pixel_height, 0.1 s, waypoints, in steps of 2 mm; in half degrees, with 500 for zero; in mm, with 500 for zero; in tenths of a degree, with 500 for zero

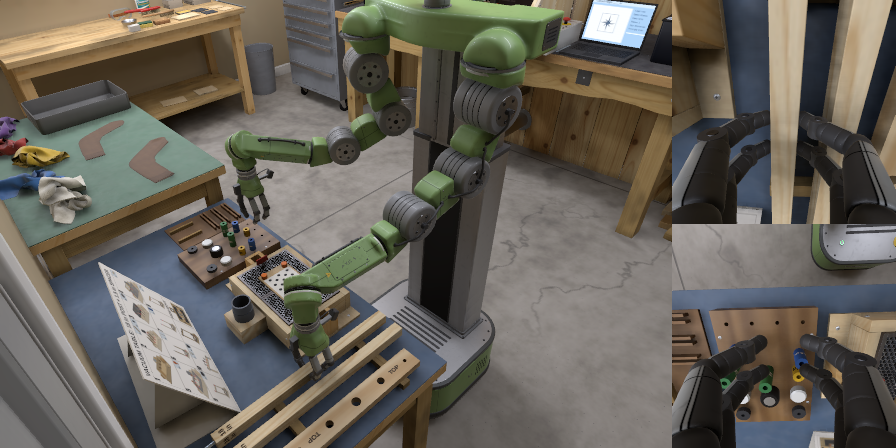R -319 874 1247, 0 100 0, 65 0 -76, 33, tips 19 -25 147, 18 25 146, -18 25 147, -18 -25 147. L -116 960 714, 0 100 0, 66 0 -75, 23, tips 18 19 146, 18 -19 146, -18 -19 146, -18 19 146. Base. Camera 1663, -4 60 80, 100 6 0

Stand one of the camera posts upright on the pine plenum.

R254214395500500500499t500500500i500500500m500500500r500500500 L312362358500499500484t500468482i500544472m500546471r500455472 B499500500
